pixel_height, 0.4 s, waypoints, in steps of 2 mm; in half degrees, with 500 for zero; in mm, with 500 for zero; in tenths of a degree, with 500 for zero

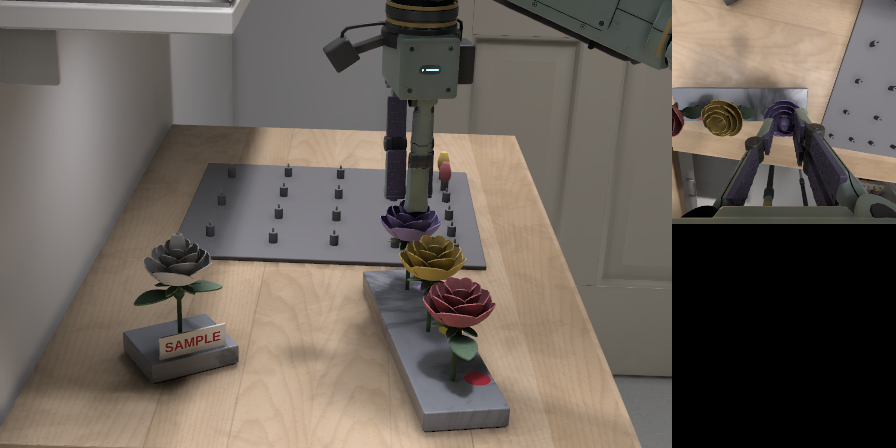R 81 352 979, 0 100 0, -15 0 99, 24. Base. Camera 1327, 1 37 93, 100 -3 0

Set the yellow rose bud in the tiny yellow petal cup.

R417148501500501500500 B500500500
